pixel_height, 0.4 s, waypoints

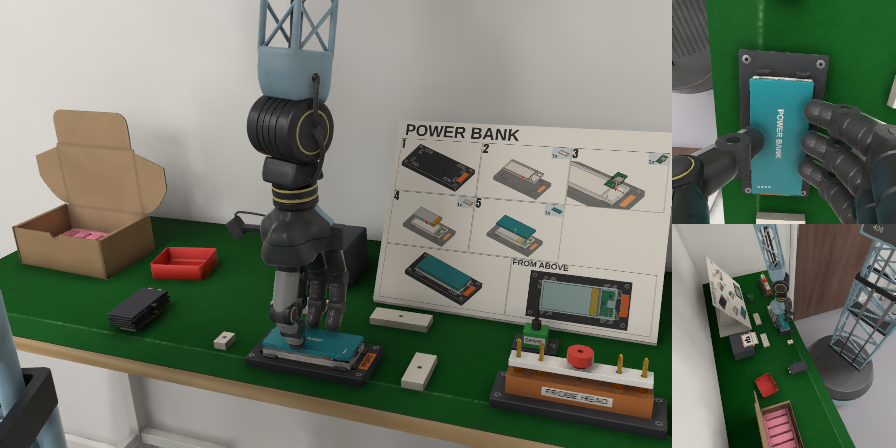R -69 484 857, 0 100 0, 37 0 93, 31, tips 0 -29 176, 30 25 178, 0 25 178, -30 25 178. Camera 540, -2 37 93, 100 5 0

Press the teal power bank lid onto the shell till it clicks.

R304326050500500500485t500508498i500496499m500496499r500496499
